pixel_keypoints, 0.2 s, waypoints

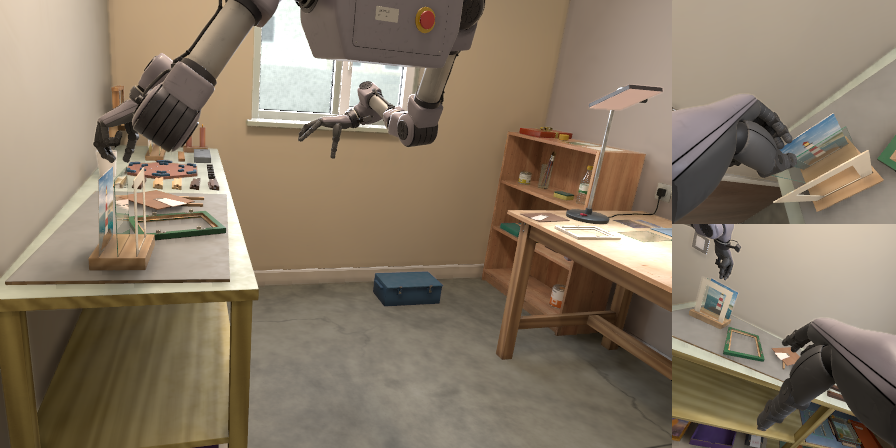R -60 -254 1636, -47 88 5, -87 -45 -22, 96, tips 15 -12 123, 26 105 124, 5 106 125, -16 106 122, -40 102 103. L -512 -160 1177, -8 96 28, 97 1 23, 15, tips 15 -31 125, 22 -62 125, 5 -62 125, -11 -40 67, -27 -37 60. Base. Camera 496, 8 -95 -29

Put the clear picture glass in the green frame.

R498335500496396500465370500t500500500i500500500r500500500 L281320500290398500278397501t500500500i500500500m500500500r500500500l500500500 B499501498
